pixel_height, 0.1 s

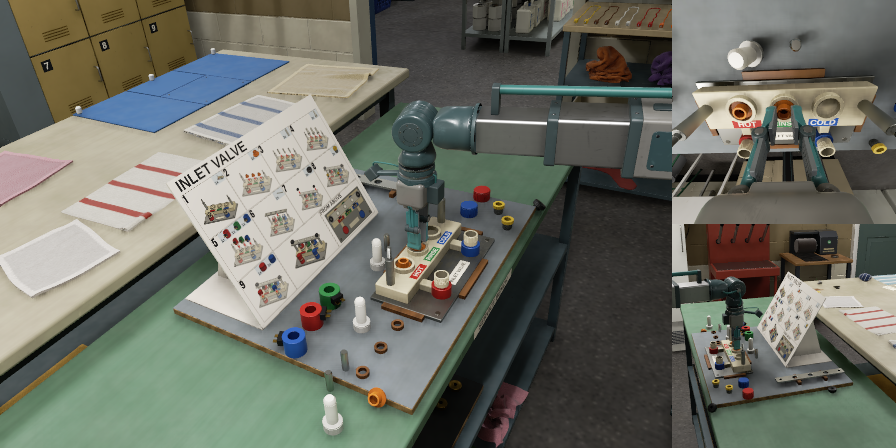R 99 629 906, 0 100 0, 53 0 85, 18. Camera 709, -5 54 84, 100 9 0

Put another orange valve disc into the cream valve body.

R417238076500500500510
